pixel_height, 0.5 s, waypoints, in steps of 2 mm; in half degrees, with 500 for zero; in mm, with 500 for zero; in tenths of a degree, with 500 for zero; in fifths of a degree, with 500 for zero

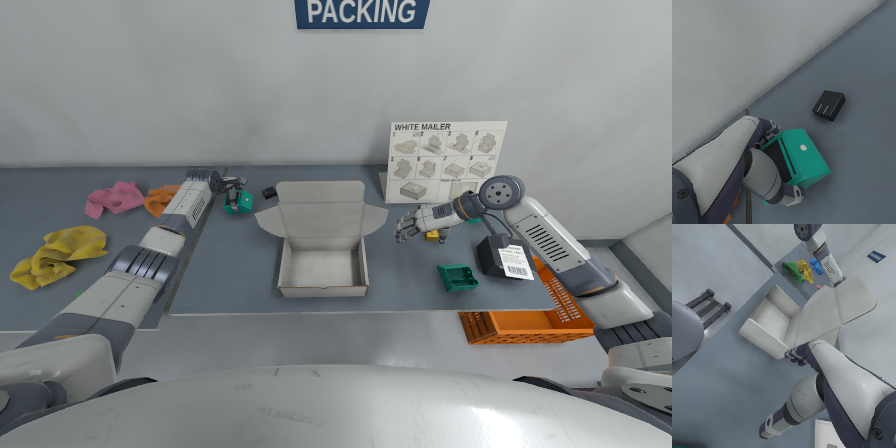R 234 521 339, 0 100 10, -100 -1 7, 96, tips 15 -12 123, 21 106 124, 4 107 125, -12 107 122, -28 105 102. L -383 644 601, 0 100 -1, 10 -1 -99, 77, tips 16 -1 124, 21 -93 125, 4 -93 125, -12 -92 121, -27 -92 108. Base. Head 0 53. Camera 1485, 0 80 60, 100 0 0

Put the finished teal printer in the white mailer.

R420239482t500500500i500500500r500500500l500500500 L235194434500500500485t499474499i500513500m500506499r500503500l500502500 B500500500 E499500
